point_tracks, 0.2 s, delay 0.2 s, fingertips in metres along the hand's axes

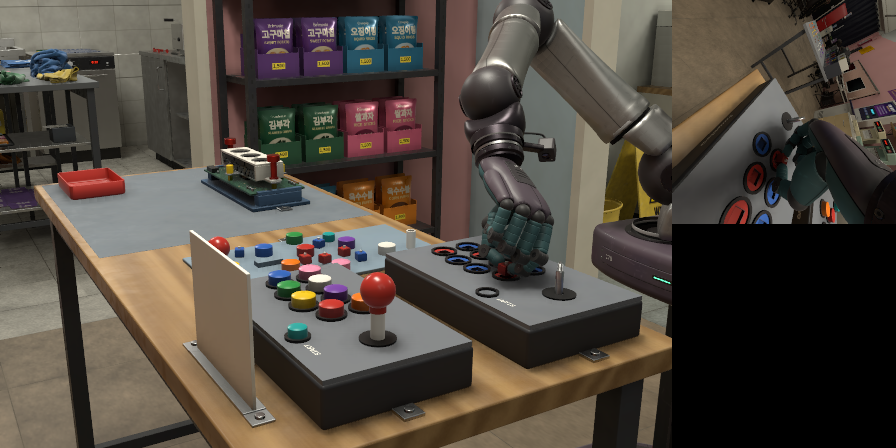R 199 60 923, -33 94 8, 48 24 -84, 4, tips 18 33 107, 19 59 108, 6 43 72, -10 41 65, -21 39 58. Camera 363, -1 -96 -28
0: (535.4, 178.1, 0.913)
1: (494.2, 269.6, 0.933)
2: (507.2, 275.4, 0.913)
3 thumb: (0.018, 0.033, 0.107)
4 index: (0.019, 0.059, 0.108)
5 middle: (0.006, 0.043, 0.072)
6 ring: (-0.010, 0.041, 0.065)
7 little: (-0.021, 0.039, 0.058)

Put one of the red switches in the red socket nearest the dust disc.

0: (536.2, 183.2, 0.917)
1: (493.8, 274.0, 0.933)
2: (506.1, 279.4, 0.915)
3 thumb: (0.018, 0.033, 0.106)
4 index: (0.019, 0.058, 0.108)
5 middle: (0.006, 0.044, 0.072)
